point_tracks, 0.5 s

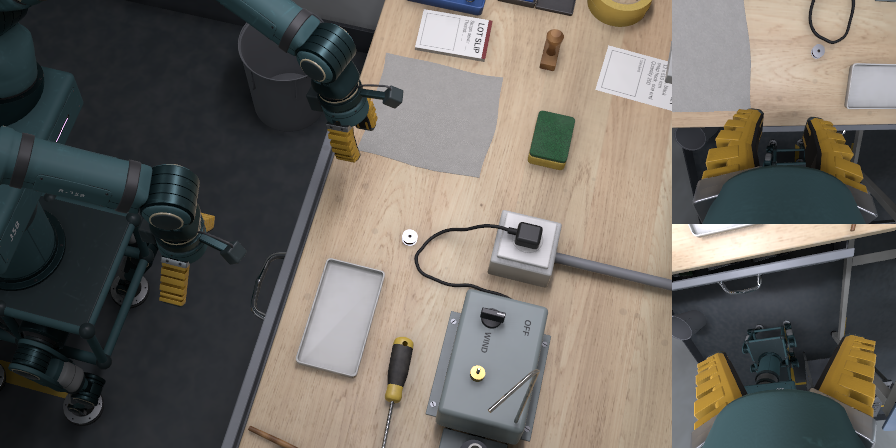R -213 57 1596, 1 47 88, -27 85 -45, 87. L 34 -139 1761, 25 57 79, -40 80 -45, 44. Camera 1638, -1 -47 -88
0: (177.0, 223.3, 1.490)
1: (200.2, 230.6, 1.620)
2: (176.0, 294.5, 1.572)
10: (337.7, 86.3, 1.666)
11: (347.9, 151.6, 1.746)
12: (363.8, 121.0, 1.775)

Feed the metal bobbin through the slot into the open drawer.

0: (177.1, 223.4, 1.490)
1: (200.3, 230.7, 1.620)
2: (176.1, 294.6, 1.572)
10: (370.7, 145.2, 1.692)
11: (395.3, 204.5, 1.761)
12: (405.9, 188.6, 1.775)
